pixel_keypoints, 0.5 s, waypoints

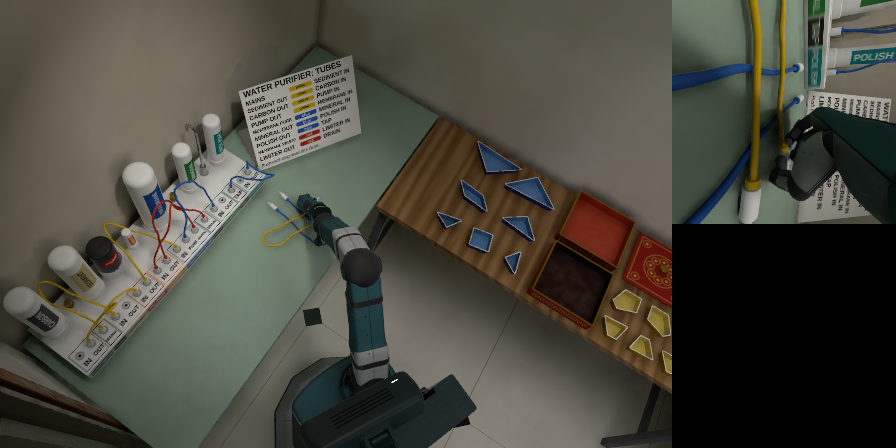R -73 -76 1807, 29 -16 94, -84 -52 17, 0, tips 18 34 106, 20 58 107, 6 35 84. Base. Camera 1580, 11 -45 -89

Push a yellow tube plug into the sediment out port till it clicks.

R467475481481458479476453477t502515491i501486491m500500500 B500500500
